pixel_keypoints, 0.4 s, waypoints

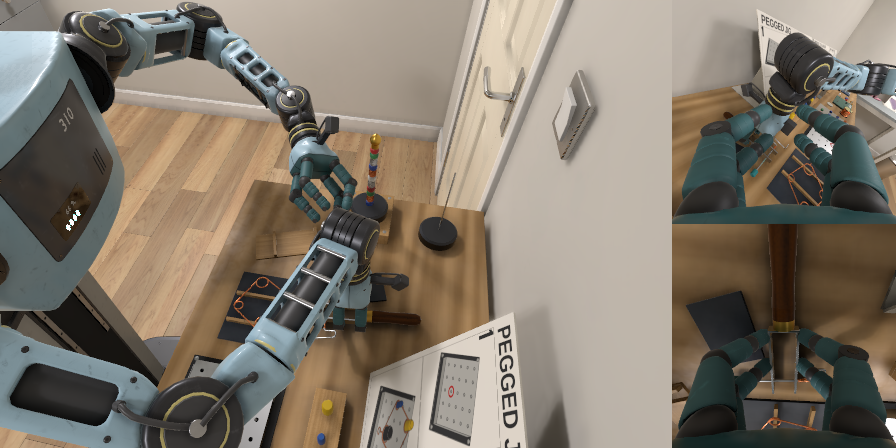R 30 161 761, 4 65 76, -12 76 -64, 25, tips 18 -21 130, 19 20 130, -19 20 131, -19 -21 130. L -10 -25 688, 30 85 -43, -84 1 -55, 24, tips 18 20 131, 19 -20 131, -19 -20 131, -19 20 131. Base. Camera 699, 1 -65 -76

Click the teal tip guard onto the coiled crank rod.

R514575501516611505514651496t500495500i500506500m500506500r500495500 L474392500i500500500m500500500r500500500 B500500500
